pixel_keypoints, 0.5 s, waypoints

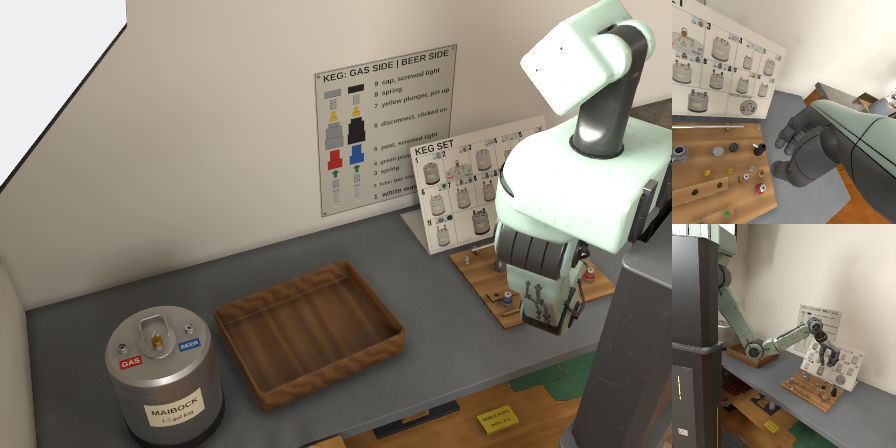R 601 -38 1774, 3 77 64, 33 -61 72, 21, tips 19 36 149, 31 76 150, 8 76 150, -13 48 80. Base. Camera 2115, -3 -77 -64

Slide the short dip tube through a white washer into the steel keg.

R743478546733538546734526542i500500500m500500499r500500500 B500500500
